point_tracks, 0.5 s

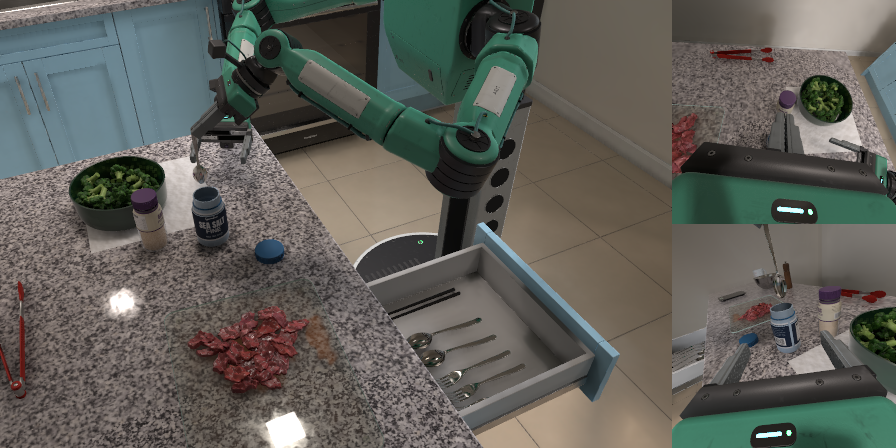R -259 -148 1340, -4 75 -66, -100 -2 4, 100. L -254 -175 1124, -74 61 28, -23 -63 75, 2. Camera 994, 0 -77 -64
0: (226.2, 121.3, 1.419)
1: (244.6, 156.5, 1.338)
2: (190.5, 155.4, 1.342)
10: (243.3, 85.2, 1.090)
11: (197.6, 125.8, 1.132)
12: (198.3, 131.7, 1.116)

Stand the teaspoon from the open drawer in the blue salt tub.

0: (226.1, 121.3, 1.419)
1: (244.5, 156.5, 1.338)
2: (190.4, 155.4, 1.342)
10: (247.1, 100.9, 1.104)
11: (201.8, 140.3, 1.147)
12: (202.6, 146.7, 1.130)
